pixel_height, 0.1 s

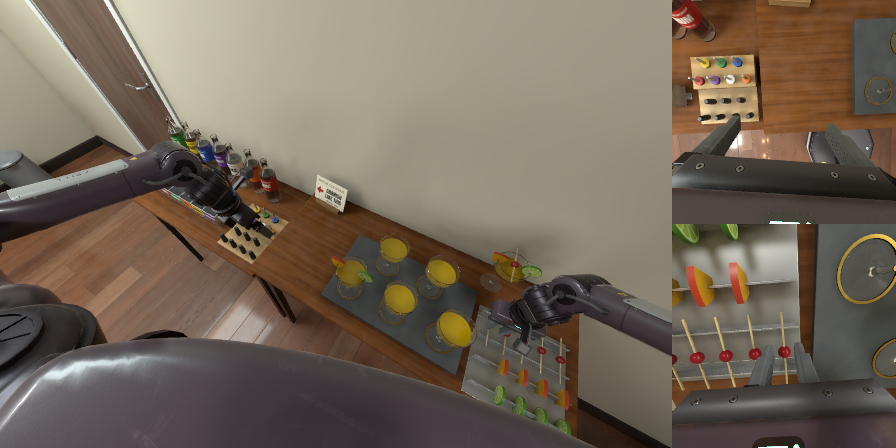R 457 744 165, 0 100 0, -88 0 48, 25. L -236 576 413, 19 96 23, 78 0 -62, 110. Base. Camera 818, 0 81 58, 100 0 0

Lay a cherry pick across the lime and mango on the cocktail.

R494328070500500500496 L254222243500500500500 B500500500
